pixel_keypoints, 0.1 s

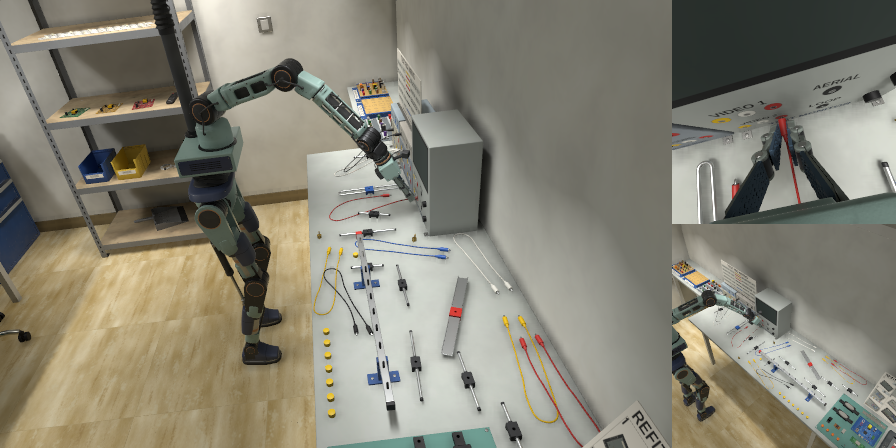R 276 -108 1816, 58 66 48, 6 55 -83, 11. Base. Camera 994, -10 -83 -55

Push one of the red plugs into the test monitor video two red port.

R558421500575453497577456502 B500500500
